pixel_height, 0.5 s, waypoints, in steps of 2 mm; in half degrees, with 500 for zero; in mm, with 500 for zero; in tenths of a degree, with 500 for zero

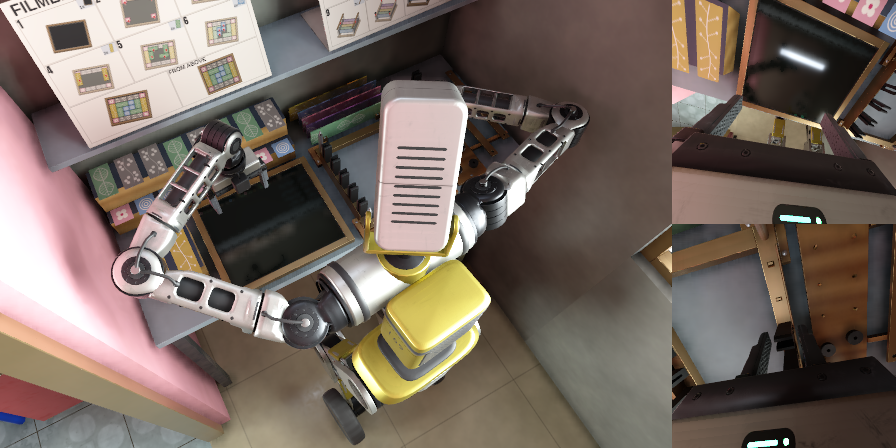R 219 1147 860, -8 98 15, 88 0 47, 38. L -229 996 591, 0 100 0, 83 0 56, 110. Base. Camera 2049, -1 89 46, 100 1 0

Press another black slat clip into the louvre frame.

R424113481500500500500 L240194527 B500500500
